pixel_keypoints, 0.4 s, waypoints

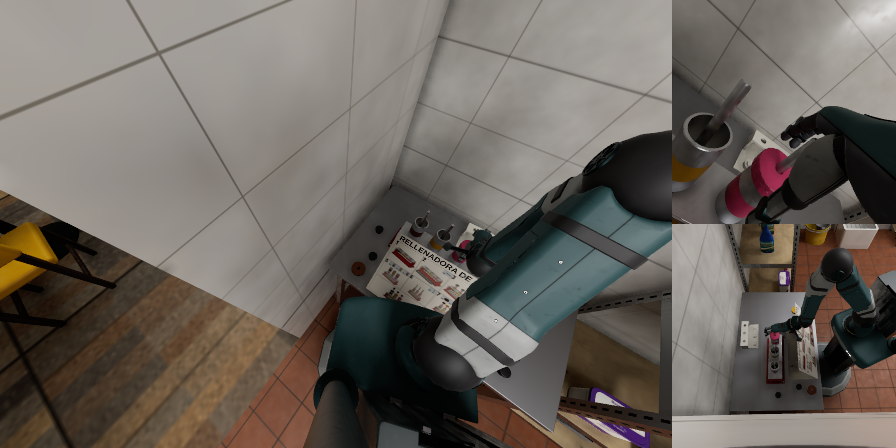R 465 80 780, 14 35 93, 66 -73 17, 91, tips 15 -7 125, 24 100 125, 6 100 125. Base. Camera 931, 0 -51 -86

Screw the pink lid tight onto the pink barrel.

R654497511629546464637517508t500500500i500500500m500501500 B500500500
